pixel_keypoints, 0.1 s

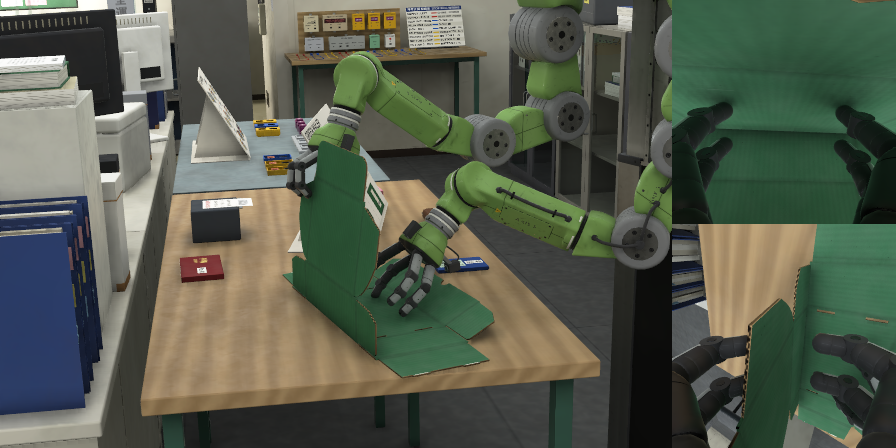R -36 -38 1802, -31 95 -5, 84 30 45, 44, tips 18 -30 130, 18 30 131, -18 30 130, -18 -31 131. L 87 126 1745, -63 77 -10, 41 23 -88, 91, tips 18 53 147, 18 -53 147, -18 -58 147, -18 58 147. Base. Camera 605, -4 -97 -26

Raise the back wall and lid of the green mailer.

R519382511485465509516481511t500500501i500500500m500500500r500501500 L590540500565634497534603505t501505500i500490499m500500500r500500500 B500500500
